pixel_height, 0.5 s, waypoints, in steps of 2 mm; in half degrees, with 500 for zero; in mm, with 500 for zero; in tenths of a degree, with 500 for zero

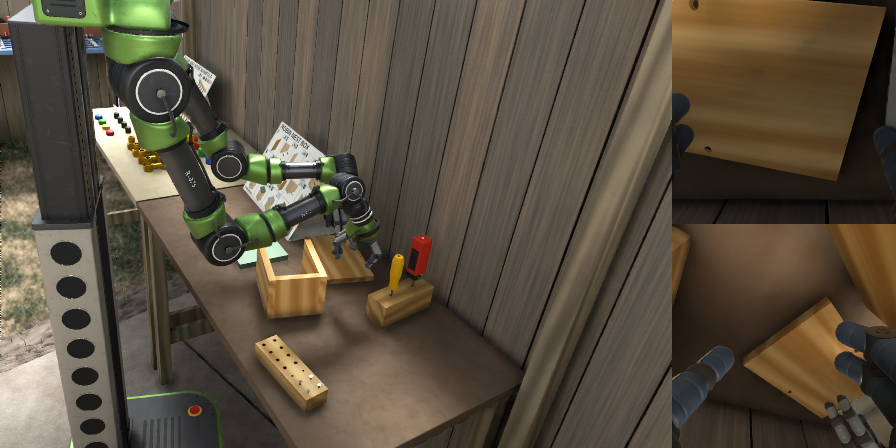R 136 795 1262, -9 96 25, -95 -16 26, 69, tips 0 -44 146, 12 43 146, -12 42 146. L 88 864 1526, 5 99 -16, -28 17 94, 125, tips 0 72 145, 12 -70 147, -12 -70 147. Base. Camera 1781, 5 48 88, 99 -11 0

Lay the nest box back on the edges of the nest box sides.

R354266460483421480501t500500500i500500500m500500500 L333230459500500500499t500500500i500500500m500500501 B500500500
